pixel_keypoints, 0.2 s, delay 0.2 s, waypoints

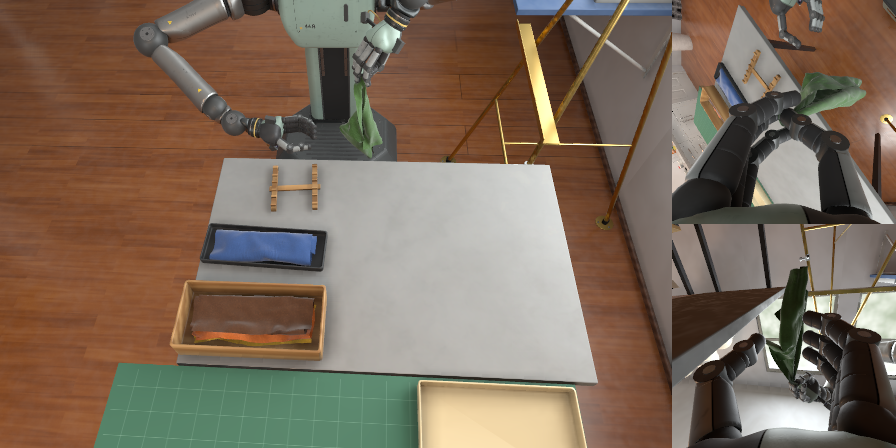R -82 -257 1492, 97 21 -8, 22 -83 51, 40, tips 0 -30 145, 23 28 146, 0 28 147, -23 28 147. L 68 -380 1277, -49 70 53, 66 -10 74, 0, tips 0 5 144, 23 8 143, 0 -9 150, -23 7 143. Base. Camera 1870, -4 -54 -84

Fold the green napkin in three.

R434356495468381494474356497t500499500i500501500m500499500r500501500 L550214496t500487494i500500500m500517493r500500500 B500501500
